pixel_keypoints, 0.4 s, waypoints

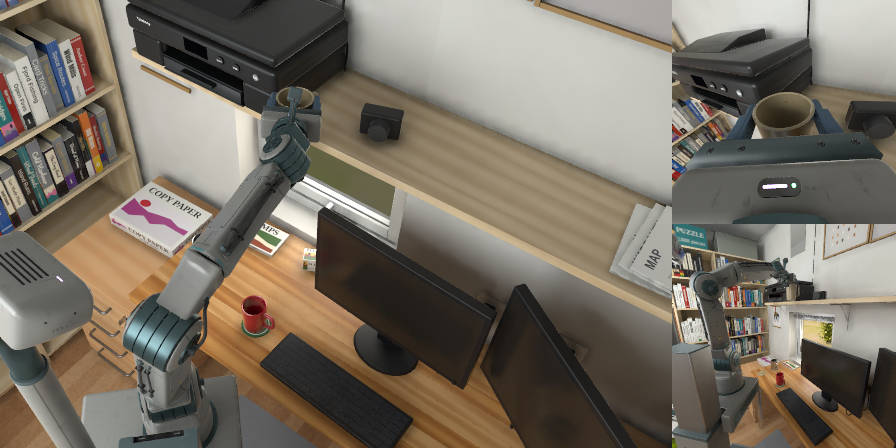R -82 -249 1256, 3 -62 79, 100 8 3, 75. Camera 2346, 5 -68 -73

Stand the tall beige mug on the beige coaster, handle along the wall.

R423427537406378533447381535
